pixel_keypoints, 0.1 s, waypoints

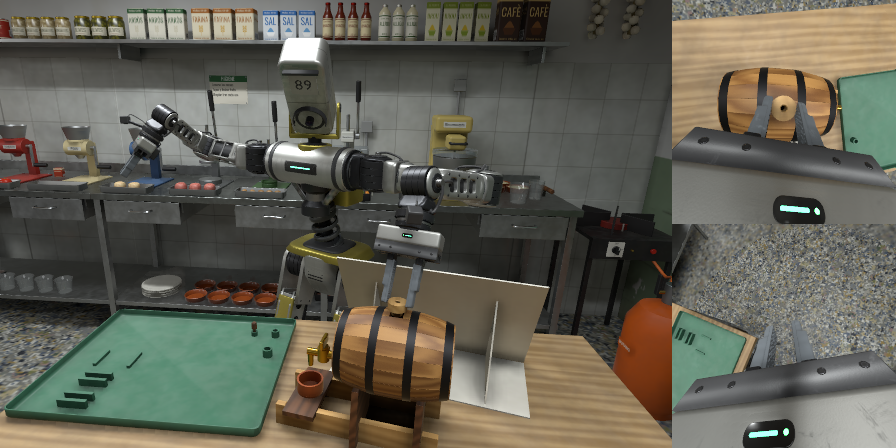R -644 -159 1299, -56 82 -5, -46 -27 84, 23. L 108 128 734, -22 97 -14, -90 -15 40, 32. Base. Camera 1403, 2 -96 -29

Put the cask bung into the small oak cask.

R313374501 L574514502555612494566616511 B500500500
